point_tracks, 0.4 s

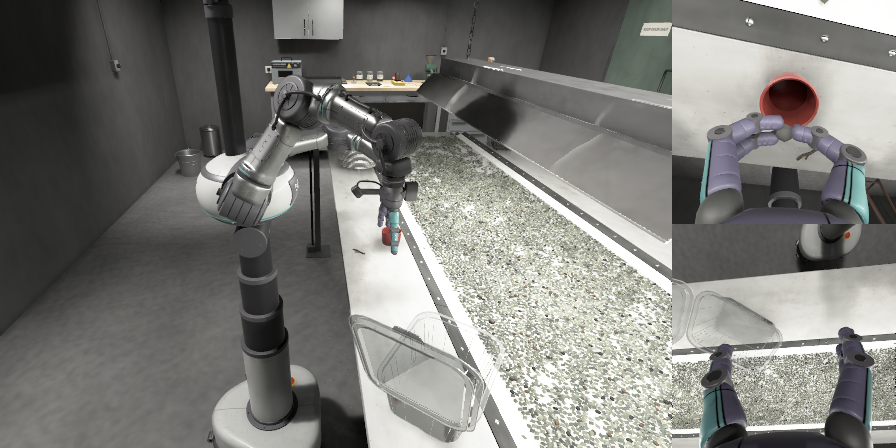R 95 19 670, -1 89 46, -6 -46 88, 83, tips 0 -50 96, 8 49 97, -8 49 97. L 166 -8 1127, -1 89 46, 15 46 -88, 7, tips 0 11 84, 8 -6 84, -8 -8 85. Camera 1492, 1 -89 -46
0: (393.2, 169.8, 0.614)
1: (393.7, 248.6, 0.624)
2: (383.0, 220.4, 0.715)
3: (0.000, -0.050, 0.096)
4: (0.008, 0.049, 0.097)
5: (-0.008, 0.049, 0.097)
10: (393.1, 183.1, 1.071)
11: (391.2, 222.4, 1.115)
12: (388.8, 218.4, 1.138)
13: (0.000, 0.011, 0.084)
14: (0.008, -0.006, 0.084)
15: (-0.008, -0.008, 0.085)

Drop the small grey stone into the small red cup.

0: (393.0, 169.7, 0.614)
1: (393.5, 248.5, 0.624)
2: (382.8, 220.3, 0.716)
10: (394.4, 185.0, 1.072)
11: (392.1, 223.7, 1.119)
12: (390.3, 220.6, 1.136)
13: (0.000, 0.007, 0.082)
14: (0.008, -0.004, 0.084)
15: (-0.008, -0.004, 0.082)
